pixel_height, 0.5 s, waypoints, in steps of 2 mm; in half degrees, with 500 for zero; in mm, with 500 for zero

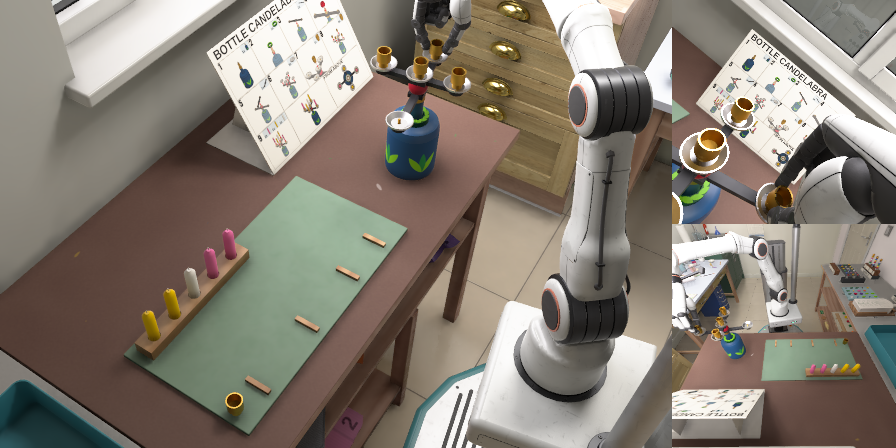R 218 907 1303, -1 100 -1, -89 0 45, 9, tips 17 45 177, 24 88 178, 9 63 99, -13 57 89, -30 58 80. Camera 1934, 1 75 66, 100 -1 0

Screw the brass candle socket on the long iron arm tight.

R436042514501500500506t500497499i502506500m500500499r500501499l500500500
